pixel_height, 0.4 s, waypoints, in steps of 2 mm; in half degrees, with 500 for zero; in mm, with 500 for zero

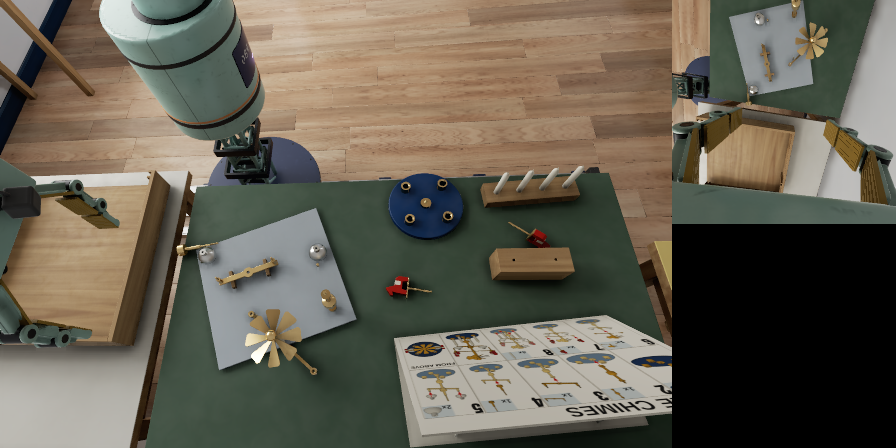R -405 492 158, 0 100 0, 1 0 -100, 153. Camera 1602, -9 91 41, 100 10 0

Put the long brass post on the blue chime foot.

R149271555500476500431
